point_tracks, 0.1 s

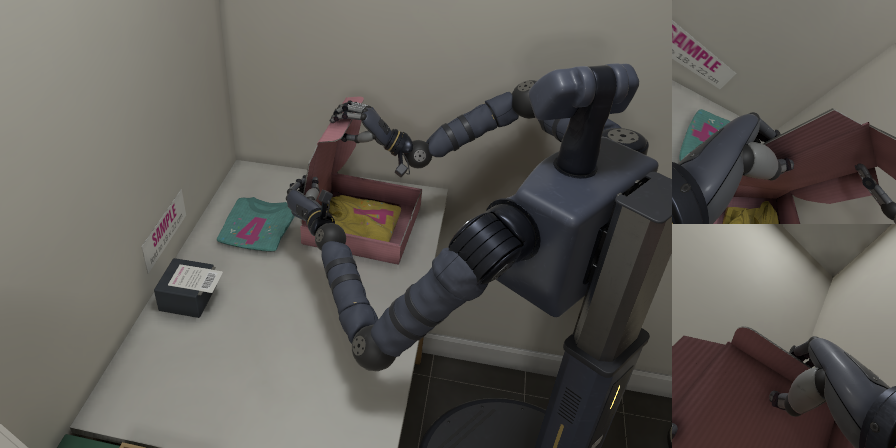R 2 -250 1798, -96 2 29, -19 -78 -59, 31, tips 15 21 125, 21 67 125, 5 68 124, -13 71 122, -28 75 109. L -68 -114 1803, 24 -62 75, 97 16 -18, 1, tips 12 -35 126, 20 -48 124, 4 -53 124, -13 -53 122, -29 -56 111. Base. Camera 1264, 0 -77 -63
0: (381.7, 122.8, 1.762)
1: (337.9, 134.1, 1.813)
2: (334.0, 116.7, 1.782)
3: (0.015, 0.021, 0.125)
4: (0.021, 0.067, 0.125)
5: (0.005, 0.068, 0.124)
6: (-0.013, 0.071, 0.122)
7: (-0.028, 0.075, 0.109)
10: (295.5, 206.7, 1.713)
11: (312.4, 179.2, 1.801)
12: (304.7, 178.0, 1.805)
13: (0.012, -0.035, 0.126)
14: (0.020, -0.048, 0.124)
15: (0.004, -0.053, 0.124)
16: (-0.013, -0.053, 0.122)
17: (-0.029, -0.056, 0.111)
base: (0.000, 0.000, 0.000)

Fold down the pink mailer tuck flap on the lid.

0: (381.2, 123.8, 1.765)
1: (337.6, 135.4, 1.816)
2: (333.6, 118.2, 1.786)
3: (0.015, 0.022, 0.125)
4: (0.020, 0.066, 0.125)
5: (0.004, 0.068, 0.124)
6: (-0.013, 0.073, 0.121)
7: (-0.028, 0.074, 0.109)
10: (295.5, 206.6, 1.714)
11: (312.1, 179.2, 1.803)
12: (304.6, 178.1, 1.806)
13: (0.014, -0.050, 0.122)
14: (0.020, -0.045, 0.122)
16: (-0.012, -0.049, 0.121)
17: (-0.027, -0.051, 0.109)
